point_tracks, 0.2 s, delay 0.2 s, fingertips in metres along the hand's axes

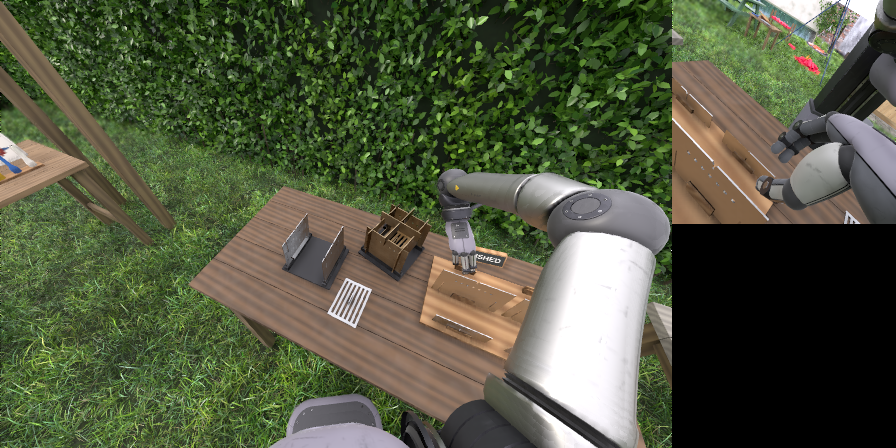R 326 98 562, 33 75 57, -24 65 -72, 25, tips 13 21 104, 20 58 105, 6 58 105, -9 34 55. Base. Camera 1497, 0 -66 -75
0: (465.2, 226.6, 0.494)
1: (463.4, 255.3, 0.579)
2: (466.5, 269.2, 0.546)
3 thumb: (0.013, 0.021, 0.104)
4 index: (0.020, 0.058, 0.105)
5 middle: (0.006, 0.058, 0.105)
6 ring: (-0.009, 0.034, 0.055)
base: (0.000, 0.000, 0.000)

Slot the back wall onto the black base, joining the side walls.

0: (487.2, 240.6, 0.515)
1: (483.6, 269.3, 0.594)
2: (483.9, 282.5, 0.564)
4 index: (0.020, 0.057, 0.105)
